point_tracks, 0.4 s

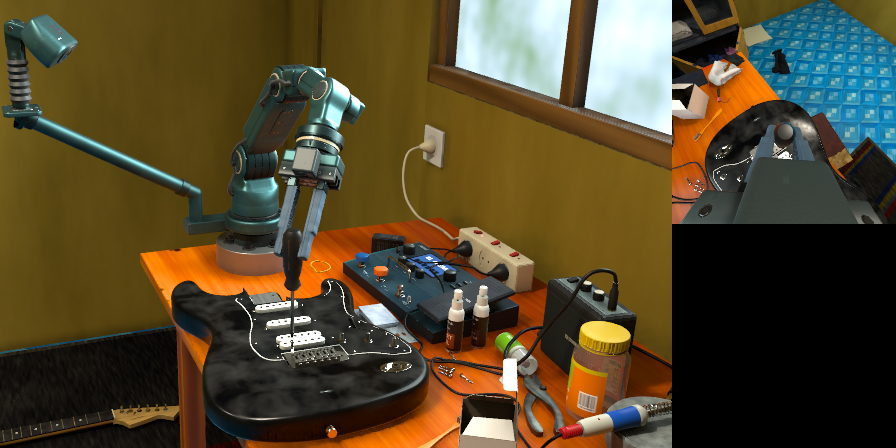R -59 34 1165, -22 93 -29, -95 -14 28, 23. Camera 1359, 3 -94 -34
0: (311.4, 167.3, 1.200)
1: (306.3, 250.4, 1.159)
2: (276.6, 245.8, 1.171)

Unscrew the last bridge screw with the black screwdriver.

0: (323.3, 169.6, 1.193)
1: (296.9, 249.7, 1.160)
2: (285.0, 246.5, 1.171)
